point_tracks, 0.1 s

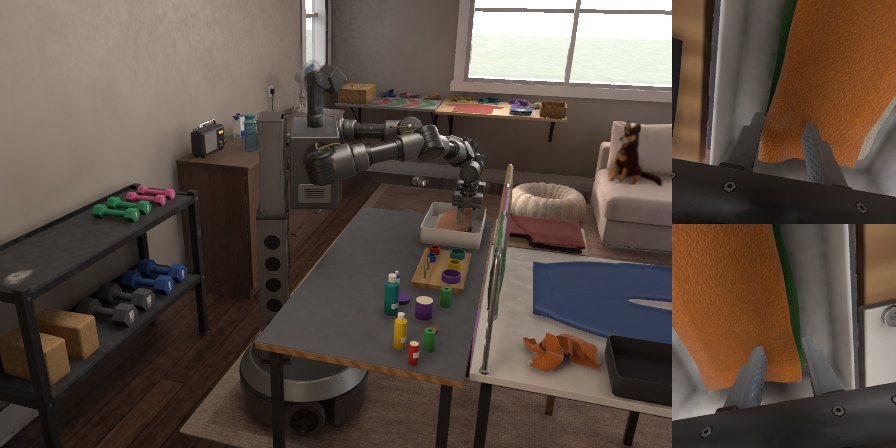R 507 -4 2296, -1 93 37, 96 12 -27, 37. L 552 -58 2434, -1 93 36, -96 -11 26, 39. Base. Camera 906, 1 -93 -36
0: (467.0, 193.0, 2.252)
1: (456.9, 221.2, 2.303)
2: (471.6, 222.9, 2.288)
10: (470.3, 181.6, 2.390)
11: (460.4, 208.4, 2.442)
12: (475.0, 209.9, 2.426)
base: (0.000, 0.000, 0.000)

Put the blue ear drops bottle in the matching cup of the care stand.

0: (467.5, 190.3, 2.248)
1: (457.3, 218.6, 2.299)
2: (472.1, 220.2, 2.284)
10: (470.7, 179.0, 2.386)
11: (460.6, 205.9, 2.438)
12: (475.5, 207.4, 2.421)
